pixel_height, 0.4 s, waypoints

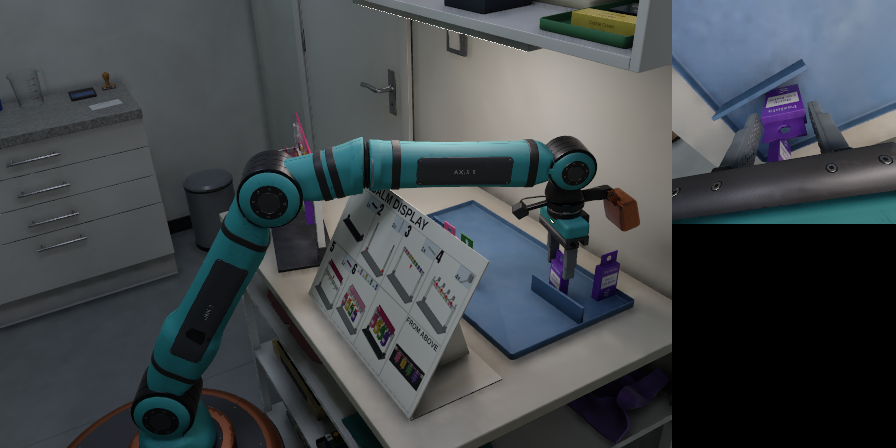R 395 727 1065, 4 100 0, -17 0 99, 53. Base. Camera 809, -4 49 87, 100 8 0

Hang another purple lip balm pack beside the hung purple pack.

R558264081508500455500
